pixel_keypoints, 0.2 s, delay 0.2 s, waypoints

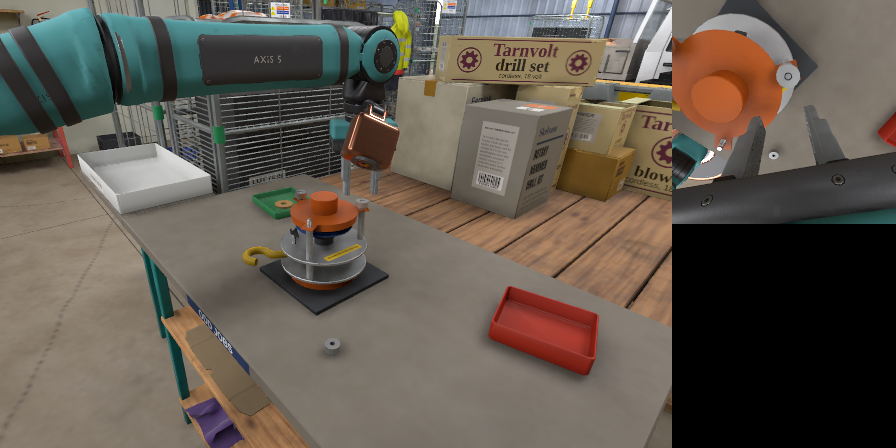R 45 -68 715, -2 90 43, 99 -4 12, 40. Base. Camera 454, 2 -90 -43

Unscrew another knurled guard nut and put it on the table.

R530346550512436567541445526 B500500500
